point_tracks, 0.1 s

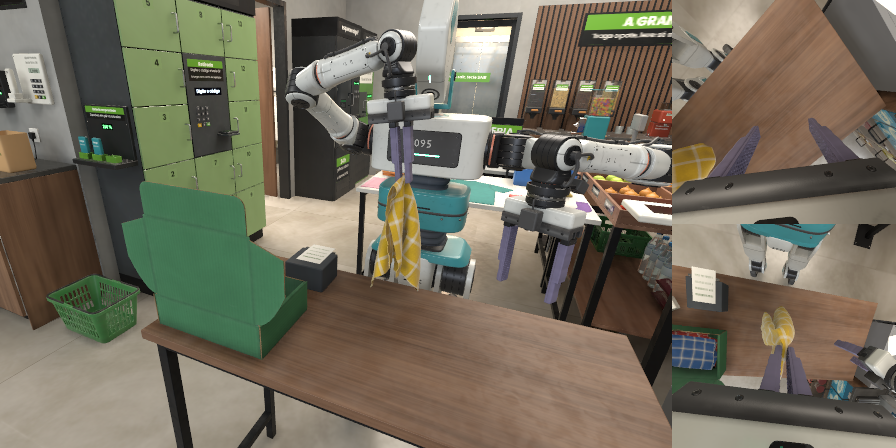R 148 -102 791, 11 95 31, 91 3 -42, 10. L 375 120 717, -4 95 31, 52 29 -80, 90. Base. Camera 558, 2 -93 -36
0: (400.0, 119.2, 0.754)
1: (396.2, 176.2, 0.797)
2: (409.6, 175.9, 0.784)
10: (537.8, 226.3, 0.680)
11: (552.6, 296.2, 0.673)
12: (500.0, 272.6, 0.761)
base: (0.000, 0.000, 0.000)

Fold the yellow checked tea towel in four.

0: (400.0, 119.1, 0.754)
1: (397.2, 176.1, 0.796)
2: (408.5, 175.9, 0.785)
